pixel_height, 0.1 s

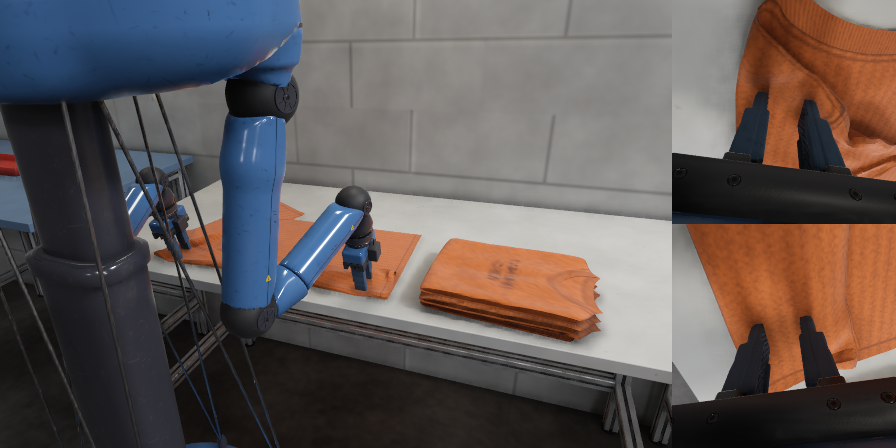R 46 577 998, 10 96 24, 36 -26 90, 30. L -447 577 1192, 10 97 24, 36 -26 90, 29. Base. Camera 599, -1 40 92, 100 3 0

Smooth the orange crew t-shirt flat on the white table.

R361282020500500500501 L177251020500500500501 B500500500
